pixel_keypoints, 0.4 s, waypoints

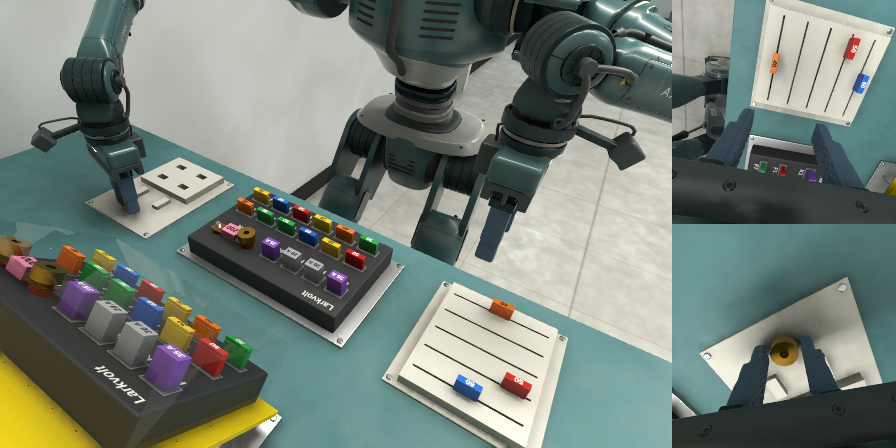R -361 -41 731, -6 79 62, -67 -49 55, 33. L 191 13 505, -7 79 61, -54 48 -69, 60. Base. Camera 1265, 7 -79 -61

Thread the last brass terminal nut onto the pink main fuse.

R274370500294468512290459488 L692379501
